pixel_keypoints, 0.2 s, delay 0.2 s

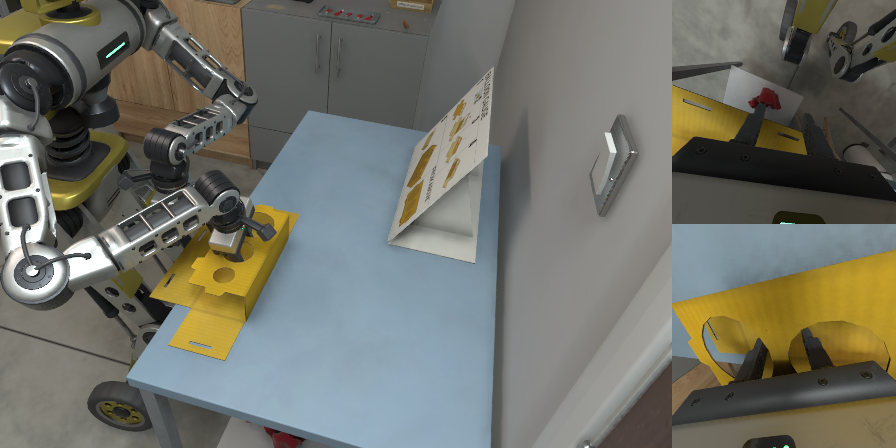R -191 52 1019, 5 50 86, -23 85 -48, 48. L -333 14 1047, -9 75 65, 8 -65 76, 51. Base. Camera 1537, 6 -76 -65

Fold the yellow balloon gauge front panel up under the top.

R394501507413519508402567506 L341452507352503507343535507 B500500500
